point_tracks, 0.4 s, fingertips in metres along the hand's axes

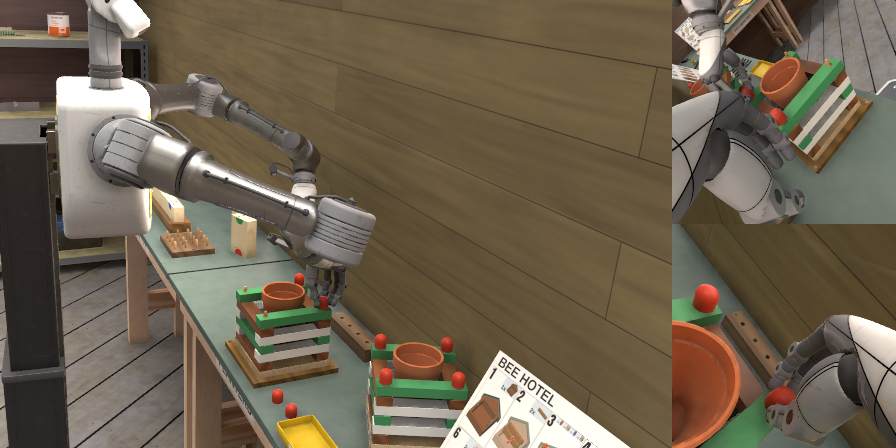R -34 180 1747, -6 94 33, 64 -22 74, 15, tips 16 35 133, 26 64 135, 6 68 134, -11 62 131. L -106 39 1987, -6 94 32, -9 -33 94, 31, tips 15 -27 134, 25 -74 135, 7 -74 136, -12 -74 132. Camera 926, 7 -94 -33
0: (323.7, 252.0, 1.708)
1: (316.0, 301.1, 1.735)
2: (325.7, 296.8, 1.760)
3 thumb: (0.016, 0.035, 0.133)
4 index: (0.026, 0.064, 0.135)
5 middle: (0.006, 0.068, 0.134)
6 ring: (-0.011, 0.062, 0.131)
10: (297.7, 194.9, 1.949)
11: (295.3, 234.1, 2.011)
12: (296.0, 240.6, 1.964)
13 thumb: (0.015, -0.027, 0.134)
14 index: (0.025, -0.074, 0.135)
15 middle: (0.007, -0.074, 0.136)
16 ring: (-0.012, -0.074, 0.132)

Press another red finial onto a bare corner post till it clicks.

0: (324.2, 252.3, 1.708)
1: (316.1, 301.5, 1.734)
2: (326.1, 297.1, 1.761)
3 thumb: (0.016, 0.034, 0.133)
4 index: (0.027, 0.064, 0.135)
5 middle: (0.006, 0.069, 0.134)
6 ring: (-0.011, 0.063, 0.131)
10: (298.4, 195.0, 1.950)
11: (295.9, 234.2, 2.012)
12: (296.6, 240.7, 1.965)
13 thumb: (0.014, -0.027, 0.134)
16 ring: (-0.012, -0.074, 0.131)
